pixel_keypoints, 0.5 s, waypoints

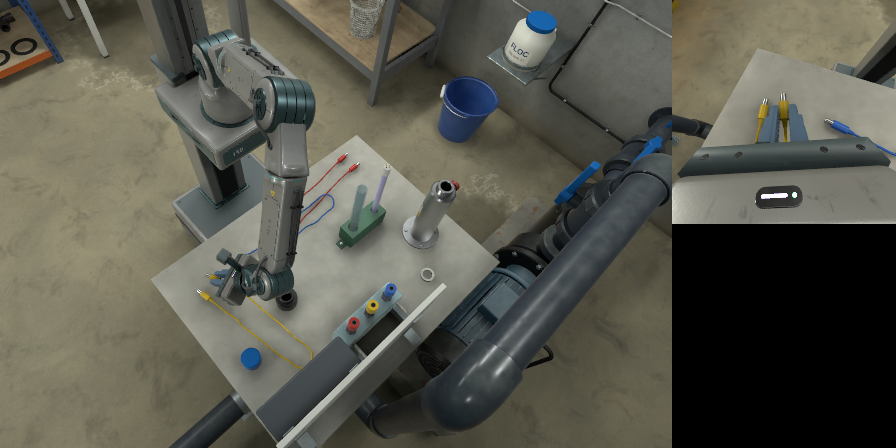R -289 134 1044, -71 7 70, 36 -82 45, 12. Base. Camera 1867, 7 -46 -88

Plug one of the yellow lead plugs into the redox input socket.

R415568469383604452382591447 B500500500
